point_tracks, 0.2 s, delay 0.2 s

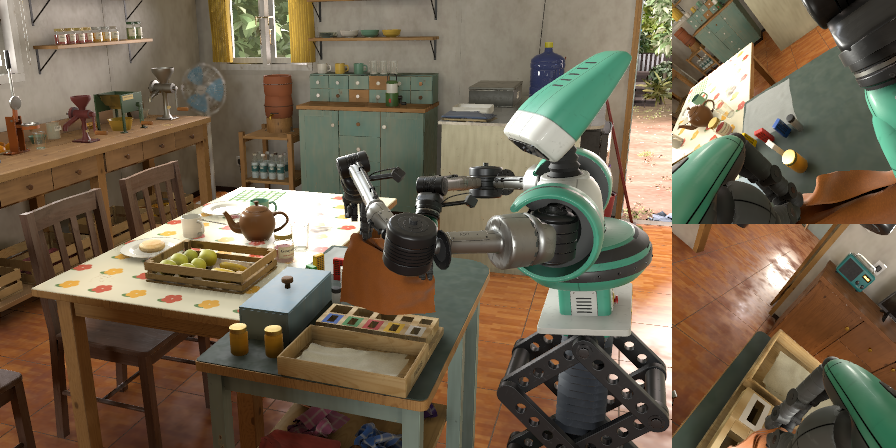R 220 122 1705, 1 96 29, -34 28 -90, 0, tips 16 37 125, 24 48 125, 7 49 126, -10 43 56, -22 42 51. L 73 24 1731, 3 96 29, -14 29 -95, 0, tips 15 -40 124, 24 -47 125, 6 -49 126, -10 -43 56, -22 -42 51. Base. Camera 1594, -2 -96 -29
0: (427.0, 226.3, 1.670)
1: (426.5, 271.9, 1.714)
2: (424.6, 274.8, 1.697)
3: (0.016, 0.037, 0.125)
4: (0.024, 0.048, 0.125)
5: (0.007, 0.049, 0.126)
6: (-0.010, 0.043, 0.056)
7: (-0.022, 0.042, 0.051)
10: (363.9, 185.4, 1.697)
11: (364.2, 233.9, 1.721)
12: (365.0, 231.5, 1.740)
13: (0.015, -0.040, 0.124)
14: (0.024, -0.047, 0.125)
15: (0.006, -0.049, 0.126)
16: (-0.010, -0.043, 0.056)
17: (-0.022, -0.042, 0.051)
base: (0.000, 0.000, 0.000)

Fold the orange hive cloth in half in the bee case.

0: (435.0, 226.0, 1.731)
1: (434.5, 270.0, 1.776)
2: (432.8, 272.7, 1.758)
3: (0.020, 0.074, 0.105)
4: (0.018, 0.031, 0.116)
5: (0.004, 0.030, 0.114)
6: (-0.011, 0.043, 0.056)
10: (373.7, 184.2, 1.758)
11: (374.0, 231.0, 1.783)
12: (374.8, 228.6, 1.802)
13: (0.020, -0.076, 0.105)
14: (0.018, -0.031, 0.117)
15: (0.003, -0.030, 0.114)
16: (-0.011, -0.042, 0.056)
17: (-0.021, -0.042, 0.051)
